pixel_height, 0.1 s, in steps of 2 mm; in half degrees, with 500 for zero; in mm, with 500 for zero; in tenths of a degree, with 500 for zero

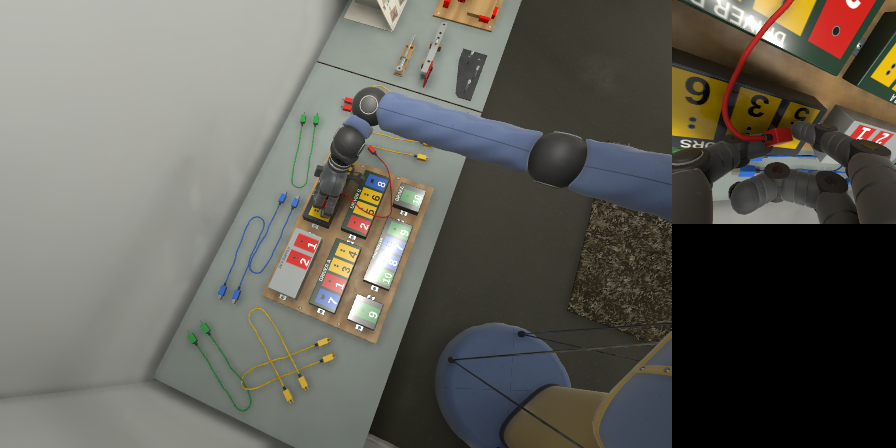R -105 1087 427, -35 90 -27, -1 -29 -96, 0, tips 0 -23 167, 15 17 174, -15 -26 118. Base. Camera 2005, -5 95 32, 100 5 0

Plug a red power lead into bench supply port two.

R317202461500500500500t500501500i500498501m500501500 B500500500
